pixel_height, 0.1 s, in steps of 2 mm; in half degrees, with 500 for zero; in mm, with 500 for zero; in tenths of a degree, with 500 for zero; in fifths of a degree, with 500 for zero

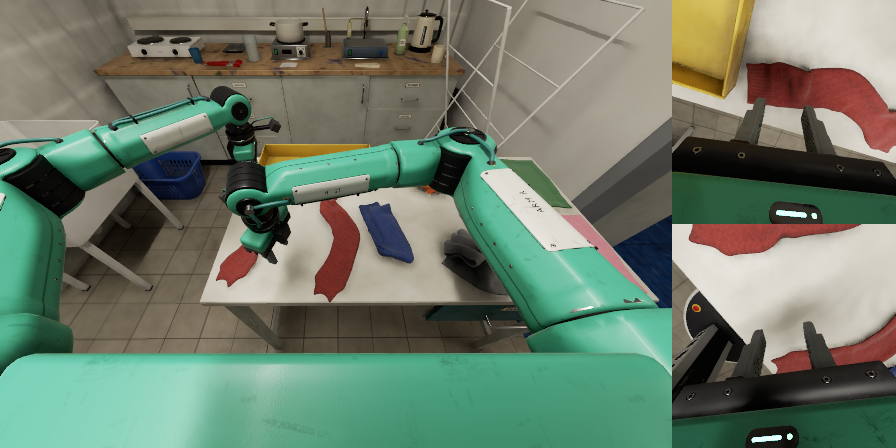R -141 467 286, 2 100 5, 34 -5 94, 44. L -246 453 545, 1 100 -1, 19 -1 -98, 42. Base. Head 0 52. Camera 1426, 0 79 62, 100 0 0

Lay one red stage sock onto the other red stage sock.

R260250478497500502500 L254176481501501500500 B500500500 E500500
